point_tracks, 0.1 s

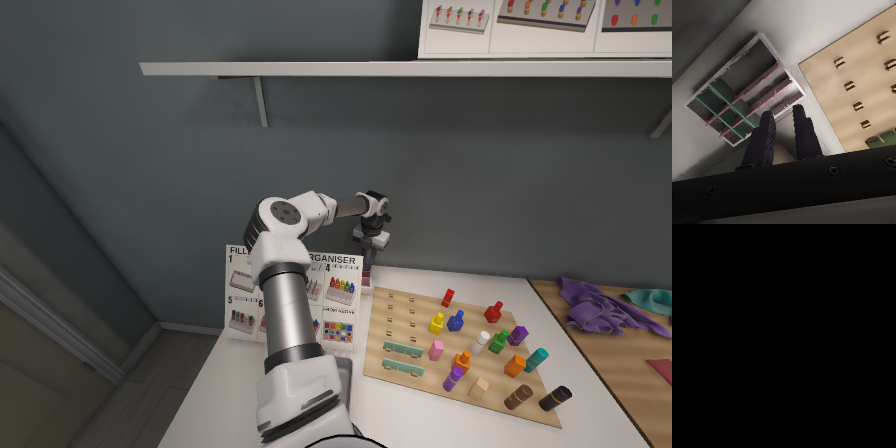R 115 122 794, 0 82 57, 85 31 -44, 20. Base. Camera 712, 0 -82 -57
0: (370.3, 230.3, 0.726)
1: (362.2, 255.3, 0.803)
2: (372.5, 259.5, 0.786)
base: (0.000, 0.000, 0.000)

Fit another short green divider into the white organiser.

0: (380.3, 234.1, 0.710)
1: (371.5, 258.7, 0.790)
2: (381.3, 264.1, 0.768)
